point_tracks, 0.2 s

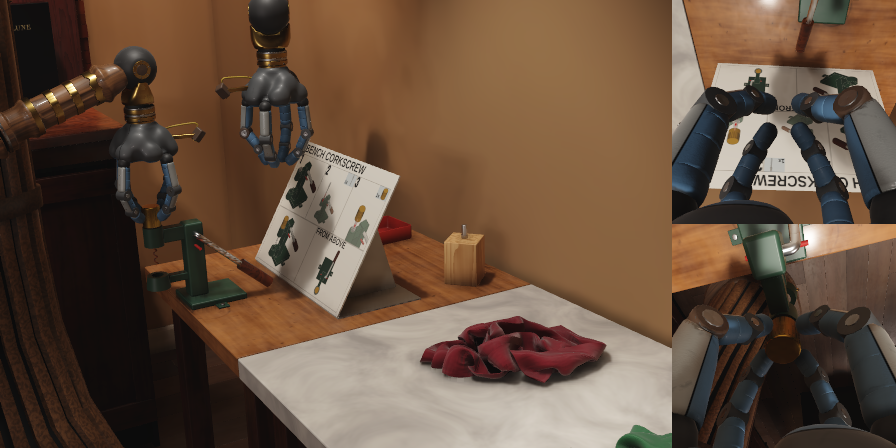R -370 -27 1834, 4 95 30, -51 28 -82, 40, tips 0 -29 179, 30 0 179, 0 30 179, -30 0 179. L -115 -135 1843, 5 96 29, -96 -3 26, 29, tips 0 25 179, 24 0 179, 0 -24 179, -24 0 179. Base. Camera 699, -5 -96 -29
0: (142.8, 150.4, 1.798)
1: (159.0, 205.3, 1.858)
2: (138.7, 213.3, 1.809)
3: (0.000, -0.029, 0.179)
4: (0.030, 0.000, 0.179)
5: (0.000, 0.030, 0.179)
6: (-0.030, 0.000, 0.179)
10: (273.5, 95.5, 1.808)
11: (265.8, 155.1, 1.849)
12: (289.0, 155.5, 1.837)
13: (0.000, 0.025, 0.179)
14: (0.024, 0.000, 0.179)
15: (0.000, -0.024, 0.179)
16: (-0.024, 0.000, 0.179)
base: (0.000, 0.000, 0.000)

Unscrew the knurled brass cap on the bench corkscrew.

0: (142.5, 150.4, 1.799)
1: (159.7, 206.4, 1.852)
2: (138.2, 212.3, 1.818)
3: (0.000, -0.024, 0.179)
4: (0.024, 0.000, 0.179)
5: (0.000, 0.025, 0.179)
6: (-0.025, 0.000, 0.179)
10: (273.6, 95.6, 1.808)
11: (266.0, 155.1, 1.849)
12: (289.1, 155.5, 1.837)
base: (0.000, 0.000, -0.001)
